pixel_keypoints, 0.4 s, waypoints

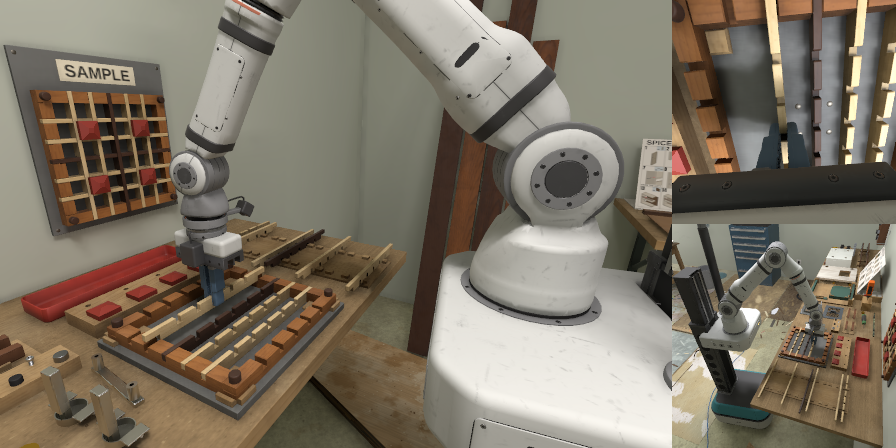R -217 129 623, -1 95 31, 89 15 -44, 7. Base. Camera 361, 1 -95 -31

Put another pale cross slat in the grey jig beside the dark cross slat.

R372521507376613504384616509 B500500500
